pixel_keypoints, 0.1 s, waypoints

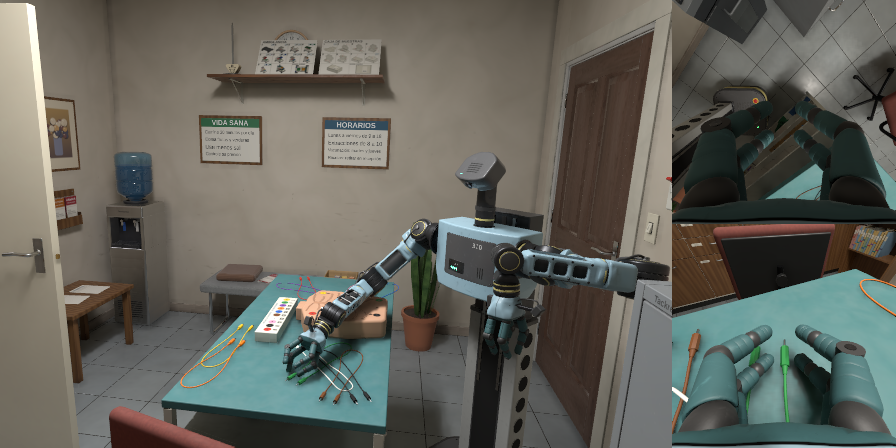R -125 418 1271, -52 54 -66, -82 -13 55, 23, tips 19 -20 131, 19 20 131, -19 20 131, -19 -20 131. L 408 299 1037, 3 99 11, -82 9 -57, 23, tips 19 19 131, 19 -20 131, -19 -20 131, -19 19 131. Base. Camera 693, 2 -98 -19

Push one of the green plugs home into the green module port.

R479667501462714502452709499t500500499i500500500r500500500 L668612500661689498674680502t500501500i500500500m500500500r500501499 B500500500
